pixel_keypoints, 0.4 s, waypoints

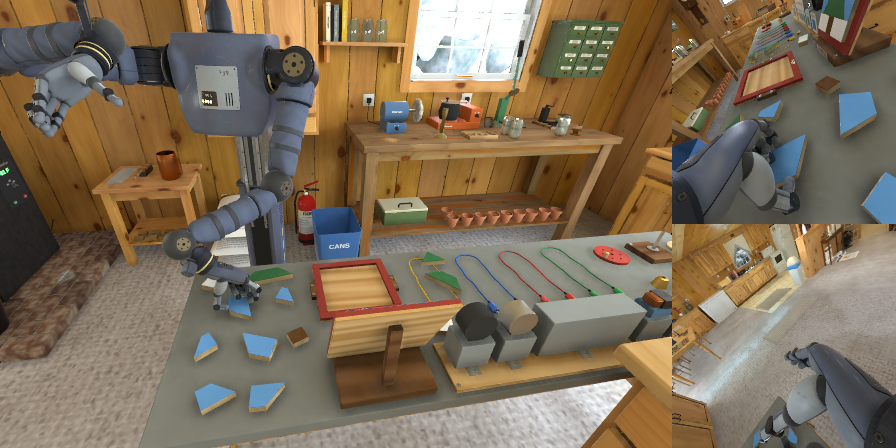R -445 -198 547, 59 77 -26, -77 45 -45, 96, tips 15 -12 123, 21 106 124, 4 106 125, -13 107 122, -28 104 102. L -255 220 829, 7 95 31, -92 18 -34, 30, tips 16 -16 108, 16 -78 108, 6 -44 74, -10 -41 66, -21 -39 59. Base. Camera 1428, 2 -86 -51

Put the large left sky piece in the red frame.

R220263500281315500205343500t500500500 L395560498396625502409619495t501494498i501505498m500500498r500500497l500499498 B500500500
